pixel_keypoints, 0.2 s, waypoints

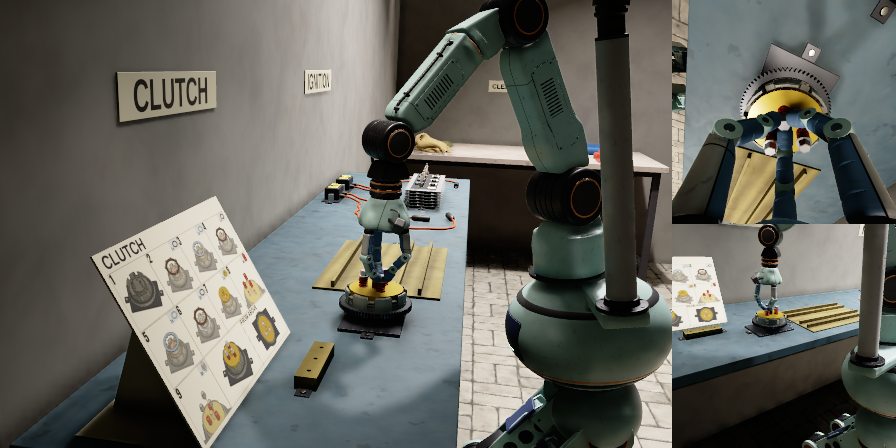R 86 94 1238, -3 97 24, -95 -10 30, 7, tips 0 -11 146, 11 5 146, -9 7 146. Base. Camera 476, 3 -97 -24

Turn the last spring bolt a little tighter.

R546482499558577495529570504t500530479i463481465m535477465 B500500500
